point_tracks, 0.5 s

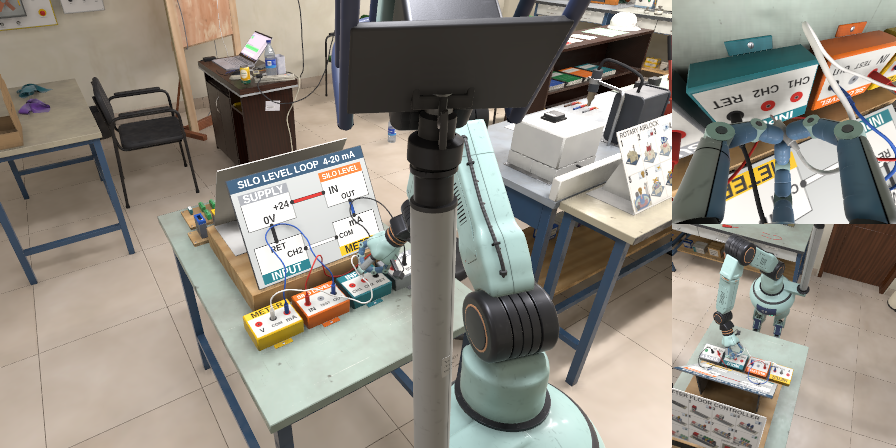R 72 126 1323, -53 58 62, -84 -45 -29, 7, tips 0 -10 131, 12 4 133, -12 5 133. Base. Camera 907, -2 -84 -54
0: (385.9, 244.0, 1.249)
1: (364.6, 269.9, 1.327)
2: (356.5, 265.7, 1.319)
3: (0.000, -0.010, 0.131)
4: (0.012, 0.004, 0.133)
5: (-0.012, 0.005, 0.133)
base: (0.000, 0.000, 0.000)

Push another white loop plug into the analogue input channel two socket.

0: (386.4, 244.0, 1.252)
1: (363.9, 270.2, 1.326)
2: (358.1, 267.1, 1.321)
3: (0.000, -0.008, 0.131)
4: (0.004, 0.002, 0.129)
5: (-0.005, 0.003, 0.129)
